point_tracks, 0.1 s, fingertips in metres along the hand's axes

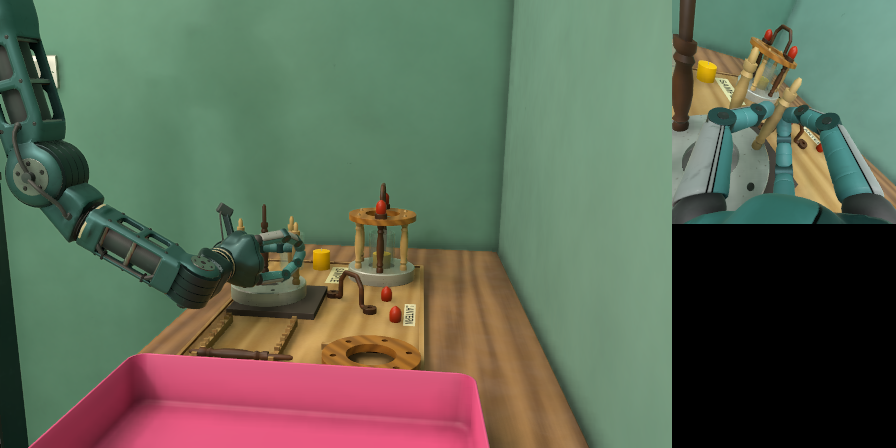R -70 48 1098, 80 -11 59, 60 18 -78, 6, tips 0 -22 152, 5 3 150, -5 3 151. Base. Camera 387, 1 -98 -21
0: (236.4, 259.0, 1.027)
1: (291.9, 247.9, 1.108)
2: (299.9, 251.0, 1.088)
3 thumb: (0.000, -0.022, 0.152)
4 index: (0.005, 0.003, 0.150)
5 middle: (-0.005, 0.003, 0.151)
base: (0.000, 0.000, 0.000)

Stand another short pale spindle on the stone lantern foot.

0: (235.8, 259.0, 1.026)
1: (292.3, 248.9, 1.106)
2: (298.5, 251.3, 1.090)
3 thumb: (0.000, -0.023, 0.152)
4 index: (0.006, 0.003, 0.150)
5 middle: (-0.005, 0.003, 0.150)
